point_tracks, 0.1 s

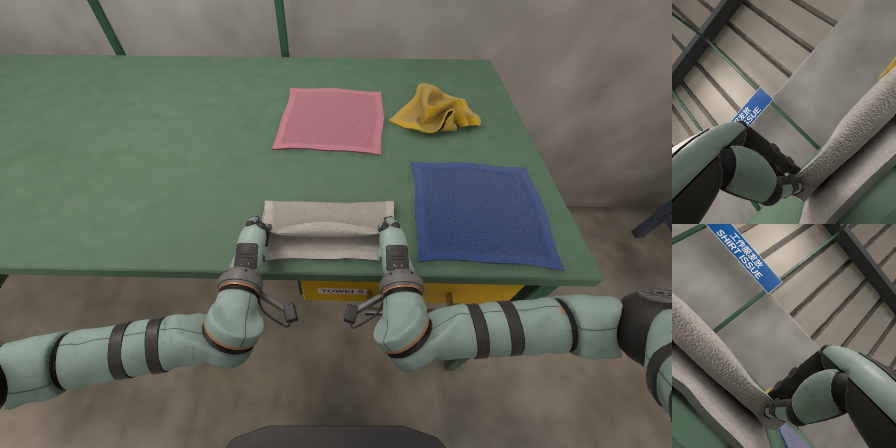R 87 15 592, 1 -24 97, 1 -97 -24, 0, tips 13 31 106, 18 44 106, 7 44 106. L -129 12 595, 1 -24 97, -1 97 24, 0, tips 13 -32 105, 19 -44 106, 2 -41 106. Base. Head 0 45. Camera 1342, 0 -60 -80
0: (394.2, 253.0, 0.476)
1: (382.9, 236.5, 0.595)
2: (383.4, 225.9, 0.590)
3: (0.013, 0.031, 0.106)
4: (0.018, 0.044, 0.106)
5: (0.007, 0.044, 0.106)
10: (246.1, 251.0, 0.478)
11: (264.5, 235.0, 0.597)
12: (264.0, 224.4, 0.593)
13: (0.013, -0.032, 0.105)
14: (0.019, -0.044, 0.106)
15: (0.002, -0.041, 0.106)
base: (0.000, 0.000, 0.000)
head: (0.000, 0.784)

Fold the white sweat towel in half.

0: (393.7, 258.6, 0.478)
1: (382.6, 239.9, 0.597)
2: (383.2, 229.4, 0.592)
3: (0.017, 0.066, 0.088)
4: (0.015, 0.021, 0.094)
5: (0.004, 0.032, 0.099)
10: (246.3, 256.7, 0.480)
11: (264.5, 238.1, 0.599)
12: (264.0, 227.6, 0.593)
13: (0.017, -0.062, 0.089)
14: (0.015, -0.021, 0.095)
15: (0.005, -0.029, 0.099)
head: (0.000, 0.787)
